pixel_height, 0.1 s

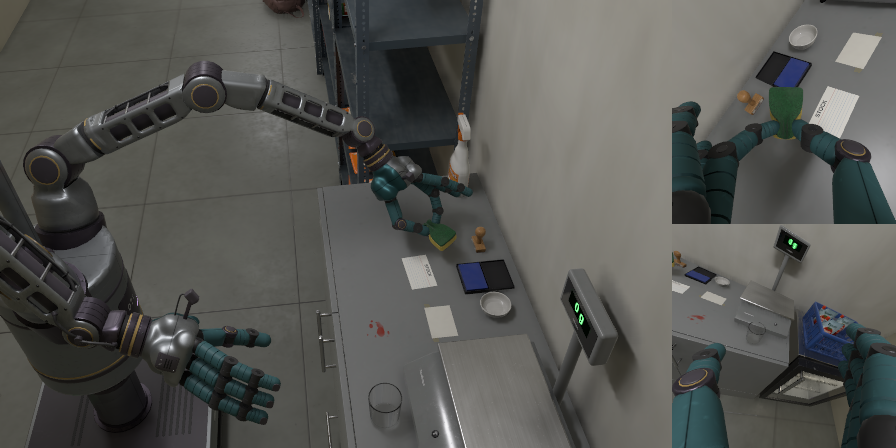R -195 1101 742, 92 39 -5, 14 -43 -89, 202, tips 0 -119 232, 37 116 235, 0 116 235, -37 116 235. L 229 1324 1381, 59 72 -37, -74 29 -61, 15, tips 0 25 230, 37 -144 222, 0 -18 231, -37 -144 222. Camera 1426, -3 69 72, 100 4 0

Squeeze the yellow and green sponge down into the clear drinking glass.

R259366325500500500500 L425223121510515495485t500481493i500511507m500528488r500511507
